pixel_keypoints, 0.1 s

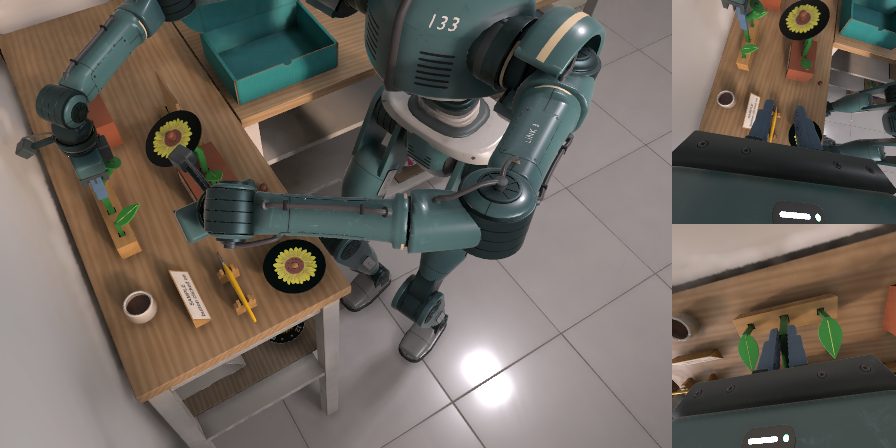R -453 -66 1075, -5 59 80, -51 -71 49, 12. L -190 -22 852, -33 -3 94, 86 -42 29, 30. Base. Camera 1755, 0 -57 -82

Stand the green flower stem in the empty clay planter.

R234350461258428465253414463 L387477499391466499361486499 B500500500
